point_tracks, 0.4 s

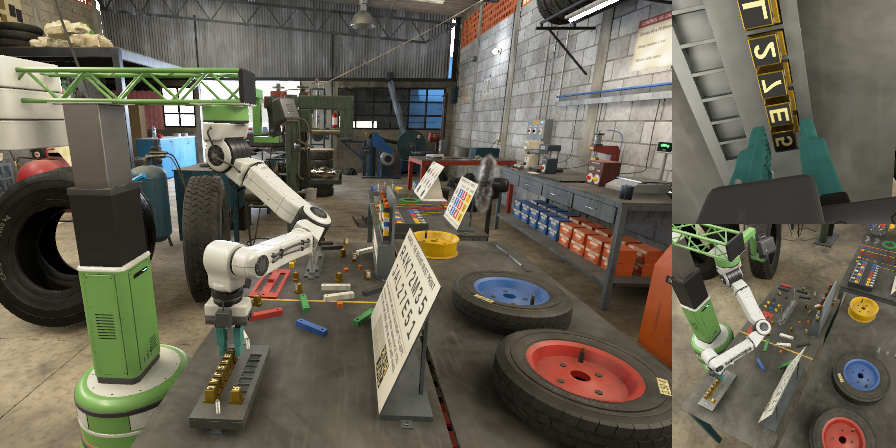R -247 292 934, -1 97 25, -100 -2 4, 26. Base. Camera 588, 1 -97 -25
0: (227.2, 300.4, 0.905)
1: (239.8, 347.7, 0.933)
2: (220.3, 347.1, 0.935)
base: (0.000, 0.000, 0.000)

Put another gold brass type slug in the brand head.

0: (229.6, 280.0, 0.932)
1: (243.4, 326.3, 0.962)
2: (222.3, 325.3, 0.966)
